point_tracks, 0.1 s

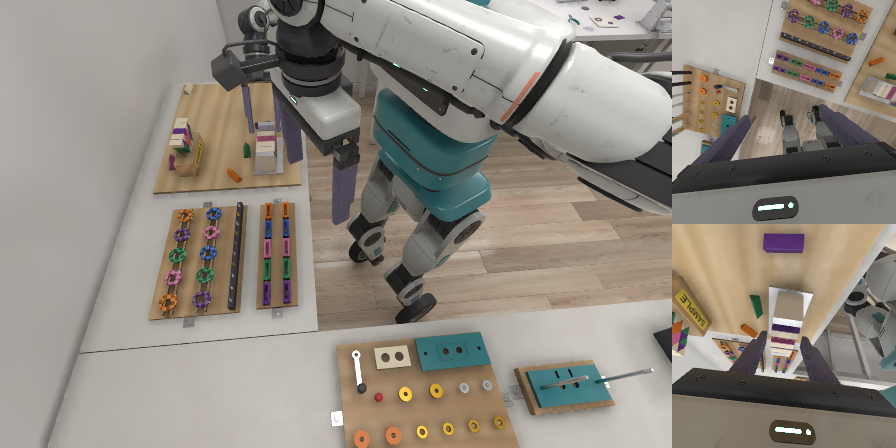R -198 -267 890, 4 95 32, 99 -7 8, 62. L -30 -62 482, -2 56 83, -52 -71 47, 128. Base. Camera 1532, 2 -56 -83
0: (259.0, 80.5, 0.852)
1: (249.0, 128.0, 0.887)
2: (278.8, 126.6, 0.893)
10: (312.4, 115.2, 0.382)
11: (292.8, 152.2, 0.516)
12: (341.3, 216.4, 0.447)
base: (0.000, 0.000, 0.000)

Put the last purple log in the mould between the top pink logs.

0: (256.7, 70.5, 0.838)
1: (247.2, 119.3, 0.875)
2: (277.4, 117.7, 0.882)
10: (312.5, 115.2, 0.382)
11: (292.8, 152.2, 0.516)
12: (341.4, 216.4, 0.447)
